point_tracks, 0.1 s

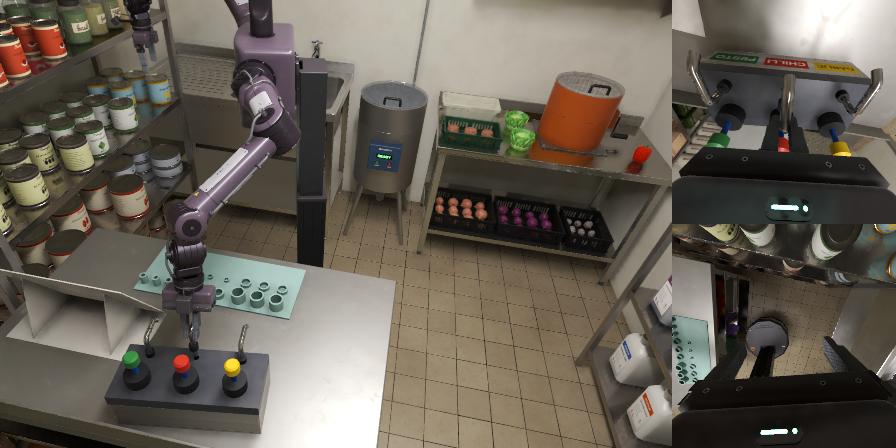R -689 -594 1628, -6 77 63, -9 -63 77, 110. L -344 260 1049, -6 94 33, 100 7 0, 12. Base. Camera 1109, 6 -77 -63
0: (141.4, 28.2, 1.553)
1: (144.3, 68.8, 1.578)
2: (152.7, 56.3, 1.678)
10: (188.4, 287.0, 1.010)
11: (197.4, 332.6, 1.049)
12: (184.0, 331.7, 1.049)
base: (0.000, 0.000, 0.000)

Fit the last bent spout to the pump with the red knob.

10: (188.6, 287.8, 1.013)
11: (196.6, 333.1, 1.052)
12: (185.0, 332.4, 1.052)
